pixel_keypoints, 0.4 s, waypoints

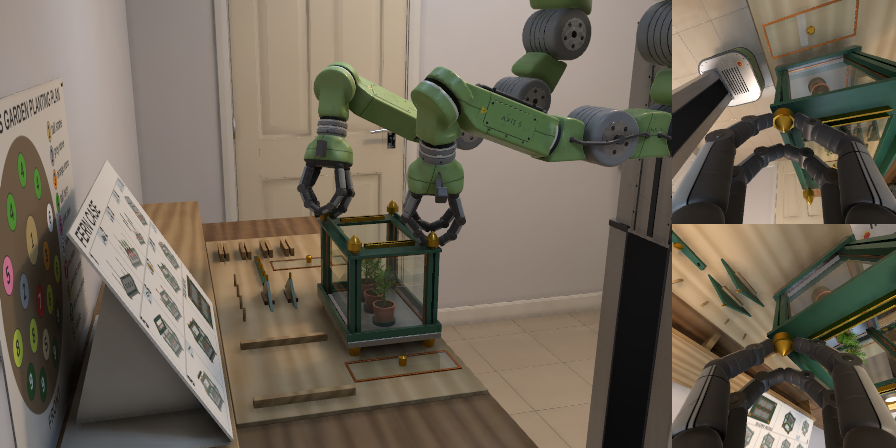R -25 -25 1306, -11 99 0, 93 10 -36, 16, tips 17 -17 146, 18 16 145, -18 5 141, -18 -5 141. L 167 15 1162, 2 84 54, -100 -1 4, 16, tips 20 15 146, 18 -17 146, -18 -5 141, -18 5 141. Base. Camera 550, -1 -96 -27

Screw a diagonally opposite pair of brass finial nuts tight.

R494389499480477500490480501t502531483i498459473m500473482r500527482 L597422500588511501601512499t499470483i502543472m500528481r500473482 B500500500
